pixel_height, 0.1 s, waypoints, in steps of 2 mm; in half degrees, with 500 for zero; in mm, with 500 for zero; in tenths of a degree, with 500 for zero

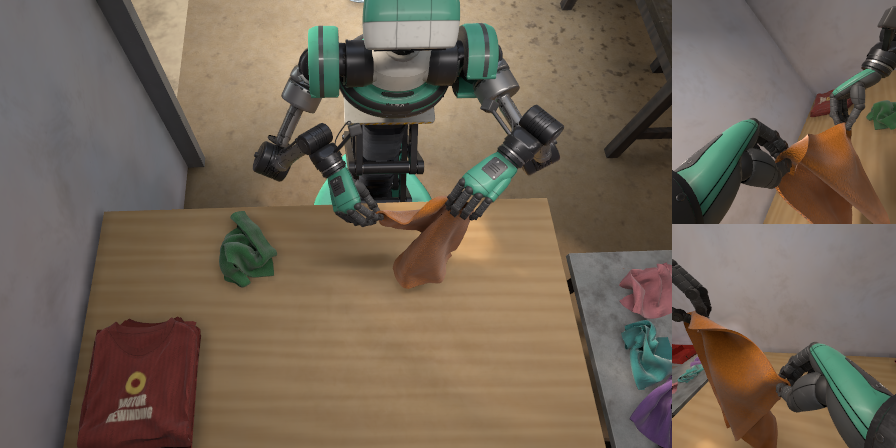R 98 1012 469, 71 68 -17, -6 -18 -98, 0, tips 15 45 122, 20 58 125, 3 53 124, -13 51 122, -28 53 109. L 255 908 440, -27 93 -23, 71 36 61, 0, tips 15 -46 121, 21 -61 126, 4 -59 126, -13 -53 122, -27 -55 109. Base. Camera 2176, 0 92 40, 100 0 0

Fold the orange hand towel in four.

R375215590497504514500t504524487i500481492m501496498r500501500l500500500 L460209630500503500500t504478489i499518492m501510496r500500500l500499500 B500501500
